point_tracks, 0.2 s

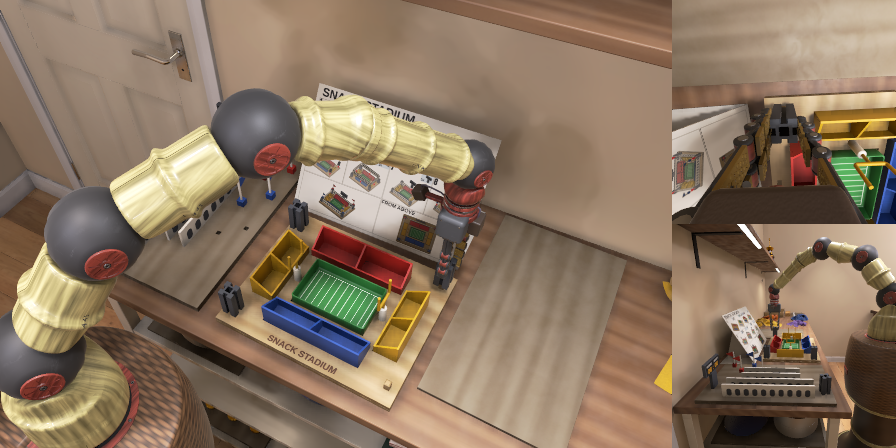R 225 79 1213, 1 64 76, -50 66 -55, 31. Base. Camera 1085, -1 -65 -76
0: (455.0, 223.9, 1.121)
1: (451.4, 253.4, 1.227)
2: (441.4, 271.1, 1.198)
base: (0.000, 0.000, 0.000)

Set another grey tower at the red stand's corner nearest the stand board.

0: (454.8, 226.0, 1.125)
1: (448.3, 260.5, 1.222)
2: (444.4, 267.4, 1.211)
